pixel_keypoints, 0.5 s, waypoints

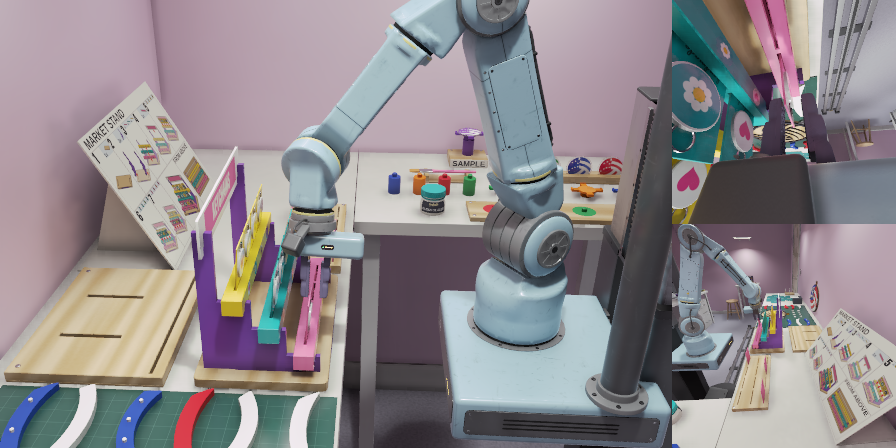R -41 97 1064, -6 98 18, 100 6 -2, 16. Base. Camera 1498, 0 -90 -44

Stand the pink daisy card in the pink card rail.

R477440537461552538484554537 B500500500
